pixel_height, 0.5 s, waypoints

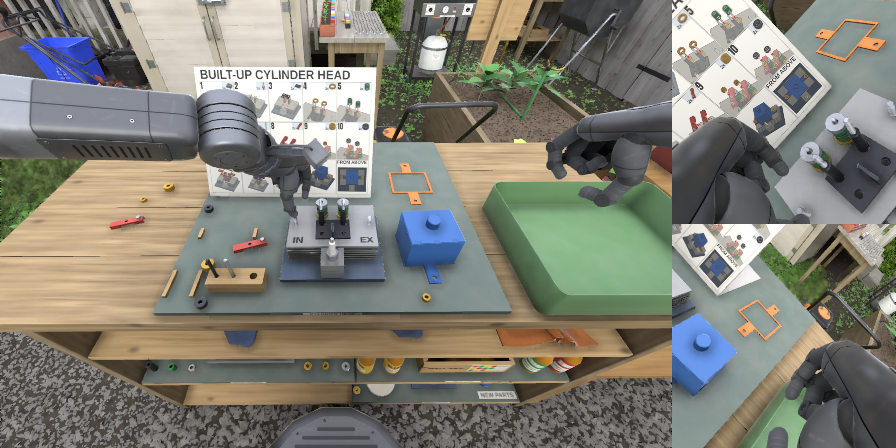R 325 248 297, 0 100 0, -26 0 97, 16, tips 18 25 106, 17 68 108, 6 43 74, -10 40 66, -22 39 59. L -71 359 391, 4 100 -2, -32 -1 -95, 24, tips 15 -20 125, 15 -74 125, 6 -44 74, -10 -40 66, -21 -39 60. Base. Head 0 45. Camera 495, 0 73 68, 100 0 0

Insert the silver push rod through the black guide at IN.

R569187247t500500500i500500500m500500500r500500500l500500499 L277211139500460501487t500493499i500510500m500500500r500500500l500500500 B500500500
